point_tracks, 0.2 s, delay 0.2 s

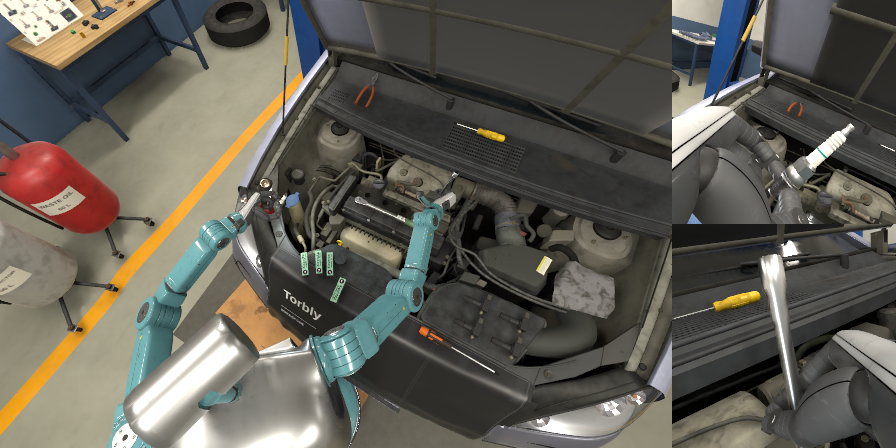R 410 -129 1253, -1 -44 90, 98 -20 -9, 0, tips 16 41 125, 18 51 126, 6 44 65. L -168 -55 998, 90 7 42, 13 90 -42, 2, tips 18 -34 106, 19 -57 108, 7 -45 63. Base. Camera 2006, -7 -48 -88
0: (448.2, 201.9, 1.145)
1: (435.7, 191.0, 1.254)
2: (440.8, 190.0, 1.252)
3: (0.016, 0.041, 0.125)
4: (0.018, 0.051, 0.126)
5: (0.006, 0.044, 0.065)
10: (242.8, 201.9, 0.947)
11: (282.0, 208.6, 0.993)
12: (281.6, 202.6, 1.003)
13: (0.018, -0.034, 0.106)
14: (0.019, -0.057, 0.108)
15: (0.007, -0.045, 0.063)
base: (0.000, 0.000, 0.000)

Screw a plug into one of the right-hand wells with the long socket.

0: (445.1, 226.2, 1.117)
1: (433.2, 208.0, 1.215)
2: (438.5, 206.8, 1.212)
3: (0.015, 0.054, 0.121)
4: (0.020, 0.037, 0.121)
5: (0.006, 0.045, 0.064)
10: (242.8, 201.9, 0.947)
11: (282.0, 208.4, 0.993)
12: (281.6, 202.9, 1.002)
13: (0.019, -0.040, 0.103)
14: (0.020, -0.052, 0.105)
